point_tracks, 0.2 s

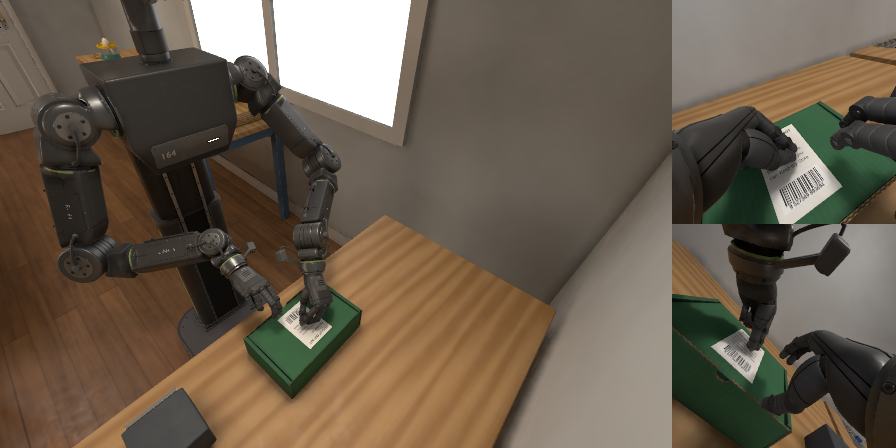R -162 204 745, 30 92 27, 70 -2 -71, 56, tips 13 5 104, 20 74 105, 5 74 105, -8 34 55, -18 32 50. L -77 232 754, -40 86 31, -66 -50 56, 0, tips 13 -35 105, 20 -42 105, 5 -40 104, -9 -35 51, -18 -33 46. Base. Camera 1563, 3 -76 -65
0: (248.7, 264.0, 0.713)
1: (258.9, 305.7, 0.772)
2: (276.3, 311.4, 0.717)
3: (0.013, 0.005, 0.104)
4: (0.020, 0.074, 0.105)
5: (0.005, 0.074, 0.105)
6: (-0.008, 0.034, 0.055)
7: (-0.018, 0.032, 0.050)
10: (322.4, 278.8, 0.717)
11: (300.7, 316.2, 0.759)
12: (305.7, 321.8, 0.748)
13: (0.013, -0.035, 0.105)
14: (0.020, -0.042, 0.105)
15: (0.005, -0.040, 0.104)
16: (-0.009, -0.035, 0.051)
17: (-0.018, -0.033, 0.046)
base: (0.000, 0.000, 0.000)

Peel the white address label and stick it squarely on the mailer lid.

0: (222.6, 280.4, 0.672)
1: (237.6, 322.3, 0.738)
2: (259.0, 329.0, 0.665)
3: (0.013, -0.011, 0.103)
4: (0.020, 0.088, 0.104)
5: (0.005, 0.090, 0.105)
10: (320.6, 280.4, 0.725)
11: (299.1, 317.3, 0.768)
12: (304.0, 322.9, 0.756)
13: (0.013, -0.038, 0.103)
14: (0.019, -0.039, 0.104)
15: (0.005, -0.040, 0.105)
16: (-0.008, -0.034, 0.051)
